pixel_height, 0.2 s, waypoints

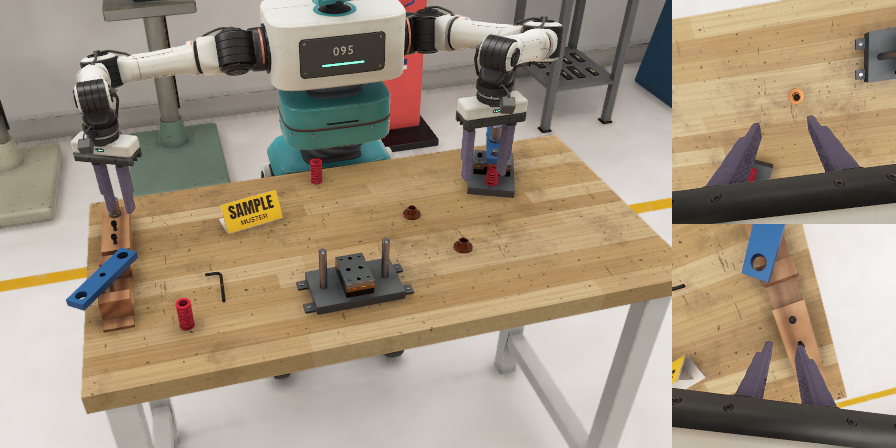R -479 869 1251, 1 100 -1, -98 2 22, 33. L 295 789 1245, 0 100 0, -97 0 -25, 68. Base. Camera 976, -1 59 80, 100 1 0

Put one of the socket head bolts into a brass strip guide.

R110208095500502501500 L483170188 B500500500
